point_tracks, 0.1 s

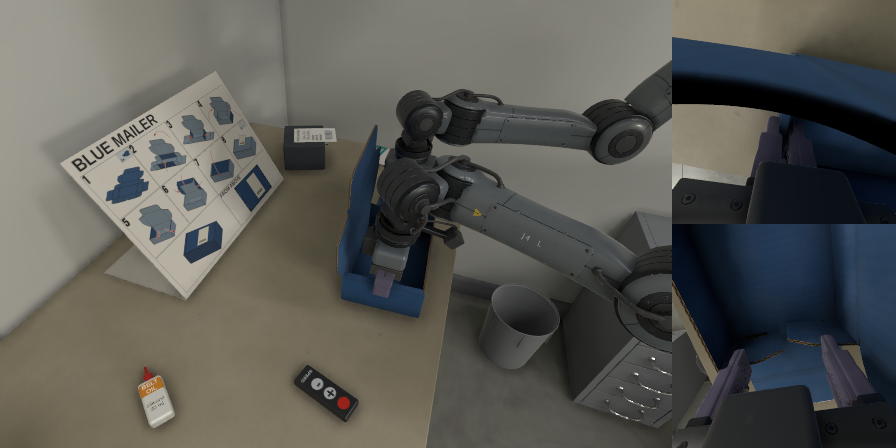R 144 -37 819, -2 76 65, -95 -22 22, 72. L 81 108 672, -9 75 66, 28 -61 74, 10. Base. Camera 582, 2 -75 -66
0: (410.6, 157.0, 0.741)
1: (423.7, 210.3, 0.809)
2: (381.1, 201.2, 0.830)
10: (394.6, 234.6, 0.593)
11: (383.0, 278.2, 0.683)
12: (379.8, 290.8, 0.661)
base: (0.000, 0.000, 0.000)

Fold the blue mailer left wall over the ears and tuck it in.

0: (411.4, 160.7, 0.746)
1: (424.6, 213.3, 0.814)
2: (382.2, 204.2, 0.835)
10: (394.8, 237.1, 0.597)
11: (383.1, 281.3, 0.685)
12: (380.2, 292.6, 0.665)
